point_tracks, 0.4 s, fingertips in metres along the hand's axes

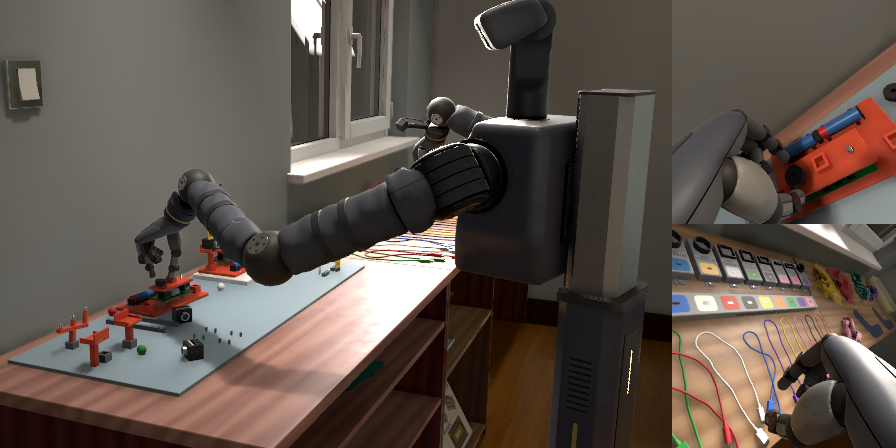R 237 -116 2186, 7 97 24, -27 -22 94, 13, tips 15 27 124, 15 66 126, 7 44 74, -10 40 66, -22 39 60. L -369 103 1709, -1 98 21, 91 10 -41, 19, tips 15 -23 125, 15 -70 125, 7 -43 72, -10 -40 64, -21 -39 57. Base. Camera 551, 2 -98 -21
0: (421.1, 135.7, 2.156)
1: (425.1, 180.9, 2.170)
2: (420.7, 178.9, 2.201)
3 thumb: (0.015, 0.027, 0.124)
4 index: (0.015, 0.066, 0.126)
5 middle: (0.007, 0.044, 0.074)
6 ring: (-0.010, 0.040, 0.066)
7 little: (-0.022, 0.039, 0.060)
10: (158.5, 216.2, 1.684)
11: (167.9, 273.0, 1.701)
12: (153.0, 270.8, 1.717)
13 thumb: (0.015, -0.023, 0.125)
14 index: (0.015, -0.070, 0.125)
15 middle: (0.007, -0.043, 0.072)
16 ring: (-0.010, -0.040, 0.064)
17 little: (-0.021, -0.039, 0.057)
base: (0.000, 0.000, 0.000)

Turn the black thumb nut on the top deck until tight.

0: (421.1, 135.9, 2.157)
1: (425.1, 181.0, 2.171)
2: (420.7, 179.0, 2.201)
5 middle: (0.006, 0.044, 0.074)
7 little: (-0.021, 0.039, 0.060)
10: (158.7, 218.9, 1.687)
11: (169.6, 273.6, 1.719)
12: (151.2, 275.1, 1.705)
15 middle: (0.006, -0.044, 0.074)
16 ring: (-0.010, -0.040, 0.066)
17 little: (-0.021, -0.039, 0.060)
